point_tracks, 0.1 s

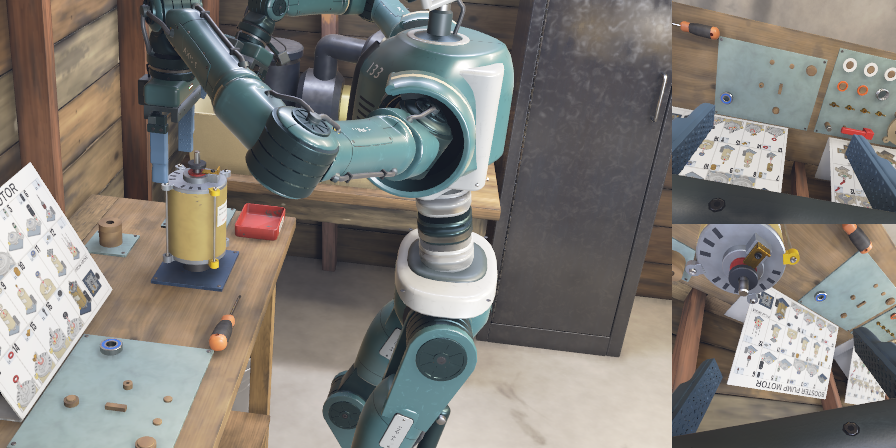R -223 -243 1701, -43 90 -1, 73 34 -59, 110. L -229 -93 1226, -8 90 44, -13 43 -89, 110. Base. Camera 921, 7 -90 -43
0: (247.5, 43.5, 1.703)
1: (199.5, 90.2, 1.739)
2: (243.1, 107.4, 1.663)
10: (172.3, 74.0, 1.174)
11: (158.1, 174.1, 1.168)
12: (185.7, 141.0, 1.284)
base: (0.000, 0.000, 0.000)

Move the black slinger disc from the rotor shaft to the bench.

0: (247.9, 43.4, 1.704)
1: (199.9, 90.1, 1.741)
2: (243.4, 107.3, 1.664)
10: (172.9, 73.4, 1.174)
11: (158.6, 173.4, 1.169)
12: (186.2, 140.5, 1.285)
base: (0.005, 0.008, 0.005)
